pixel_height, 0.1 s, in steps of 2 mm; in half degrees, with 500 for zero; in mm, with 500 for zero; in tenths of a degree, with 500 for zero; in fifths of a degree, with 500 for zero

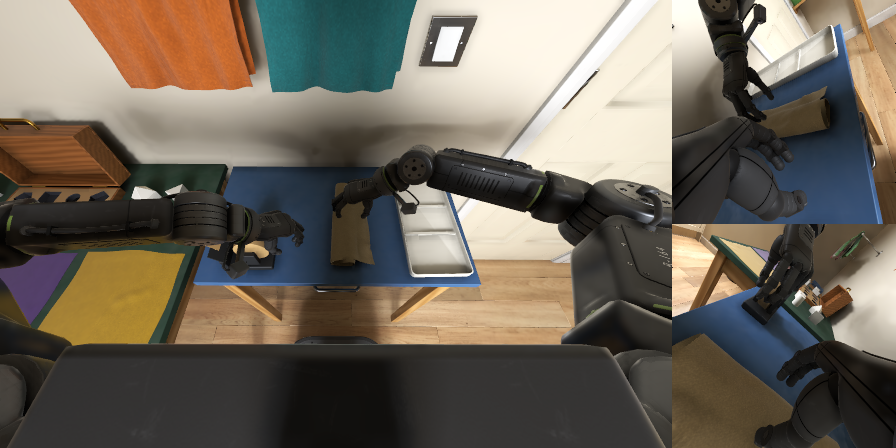R 39 472 324, -14 99 0, -99 -14 4, 51, tips 13 7 105, 20 69 105, 5 71 105, -8 34 56, -18 33 51. L -108 450 222, 0 100 0, -82 0 -57, 30, tips 13 -18 104, 20 -61 105, 5 -60 105, -9 -34 55, -18 -32 50. Base. Head 0 58. Camera 1337, 0 85 53, 100 0 0

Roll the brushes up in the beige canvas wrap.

R350215427500500500493t500502500i500498500m500495500r500500501l500500500 L286245443500500500499t500500500i500500500m500500500r500500500l500500500 B500500500
